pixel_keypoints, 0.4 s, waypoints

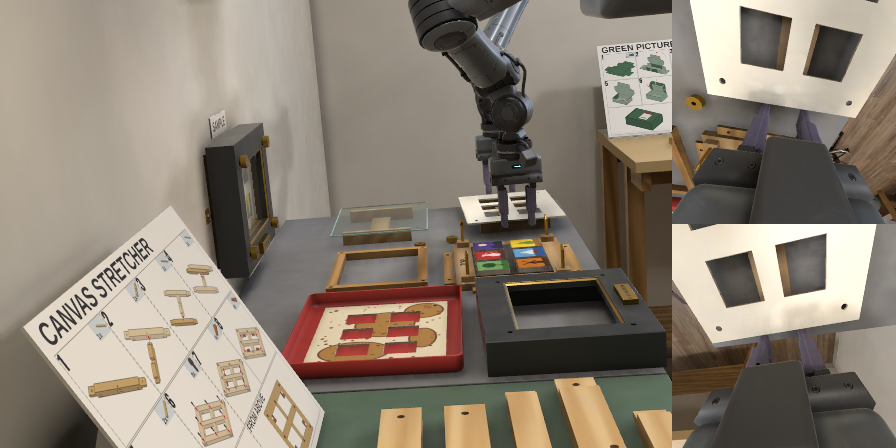R 363 -75 2176, 9 97 22, -99 8 7, 40. L 349 -9 1889, 10 97 22, 99 -8 -8, 40. Base. Camera 1349, -10 -97 -22

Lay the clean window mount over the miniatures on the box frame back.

R659370497676449497649452497 L676400504695490504664494504 B500500500
